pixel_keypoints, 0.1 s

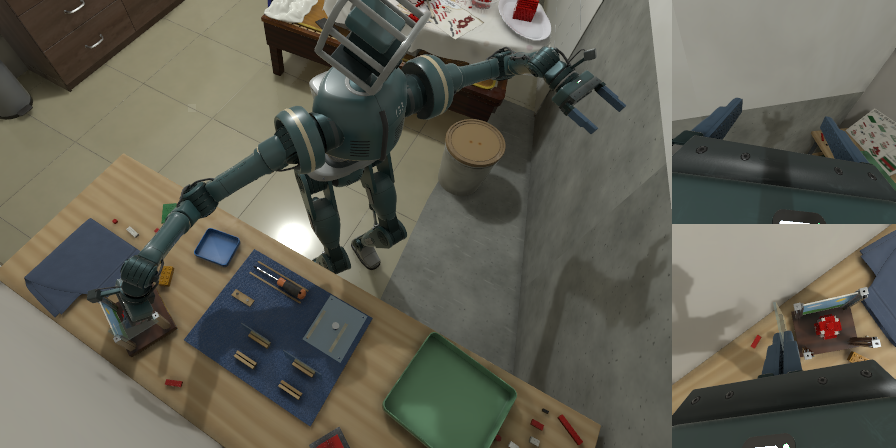R -527 248 1076, -41 68 61, -58 -71 40, 2. L 669 -266 1050, 62 75 -25, -78 54 -32, 110. Base. Camera 1308, 1 -48 -88

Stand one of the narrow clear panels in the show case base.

R298602502293646504291640501 L730291500 B500500500
